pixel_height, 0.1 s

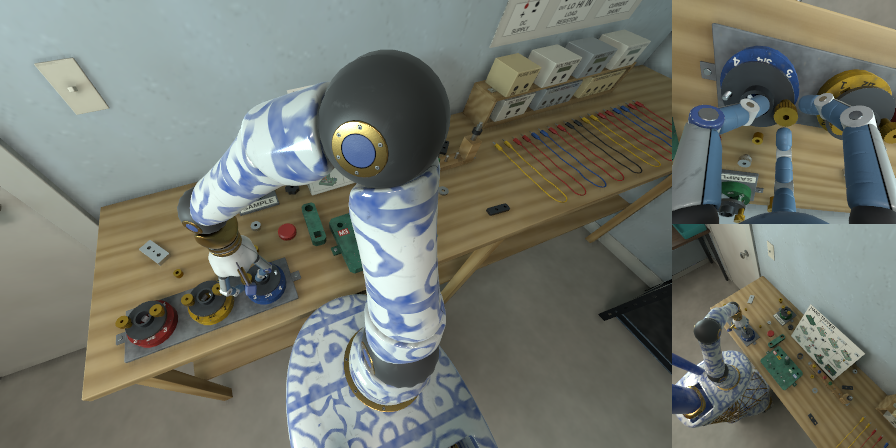R -202 594 269, -1 100 1, -100 0 -7, 35, tips 0 -25 147, 22 13 147, -22 13 147. Base. Head -22 55. Camera 676, 0 82 57, 100 0 0

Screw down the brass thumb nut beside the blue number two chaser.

R245276082500442500499t500501500i500500500m500500500
